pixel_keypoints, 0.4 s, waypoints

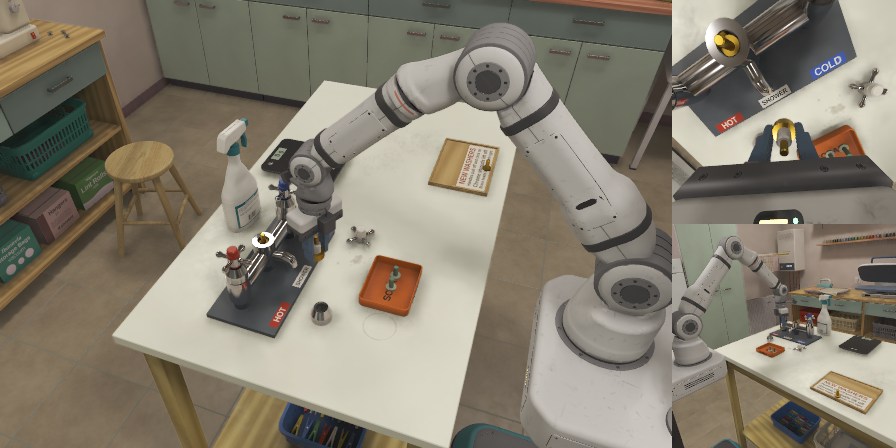R -41 55 1140, 1 75 66, 72 -46 52, 30. Base. Camera 900, -1 -75 -66

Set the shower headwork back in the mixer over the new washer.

R436429491433505493447491490 B500500500
